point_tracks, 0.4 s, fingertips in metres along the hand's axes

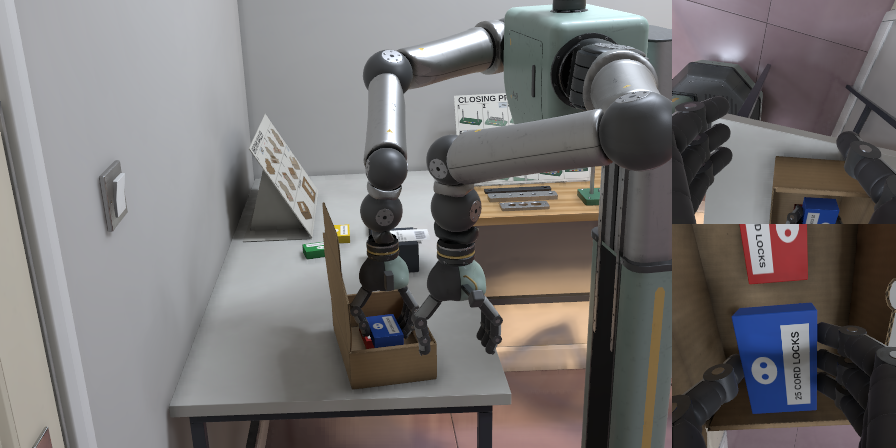R 94 195 1533, 5 94 35, 99 -10 12, 51, tips 0 -38 145, 23 31 146, 0 31 146, -23 31 146. L 196 192 1316, 5 94 35, -99 10 -13, 86, tips 0 52 145, 23 -50 147, 0 -51 147, -23 -51 147. Base. Camera 1598, -6 -94 -34
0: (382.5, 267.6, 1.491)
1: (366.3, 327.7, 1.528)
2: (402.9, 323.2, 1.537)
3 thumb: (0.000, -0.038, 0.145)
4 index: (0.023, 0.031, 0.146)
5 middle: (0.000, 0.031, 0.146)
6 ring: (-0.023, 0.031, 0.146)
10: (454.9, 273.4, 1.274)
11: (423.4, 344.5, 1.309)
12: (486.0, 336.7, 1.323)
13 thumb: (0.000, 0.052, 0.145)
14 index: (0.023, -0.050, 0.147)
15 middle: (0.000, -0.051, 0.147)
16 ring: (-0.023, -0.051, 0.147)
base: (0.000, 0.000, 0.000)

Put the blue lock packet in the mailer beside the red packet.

0: (383.3, 292.5, 1.508)
1: (371.0, 350.9, 1.546)
2: (399.7, 347.4, 1.553)
3 thumb: (0.000, -0.029, 0.143)
4 index: (0.023, 0.025, 0.145)
5 middle: (0.000, 0.025, 0.145)
6 ring: (-0.023, 0.025, 0.145)
10: (454.7, 273.3, 1.274)
11: (423.1, 344.4, 1.309)
12: (485.9, 336.6, 1.323)
15 middle: (0.000, -0.050, 0.147)
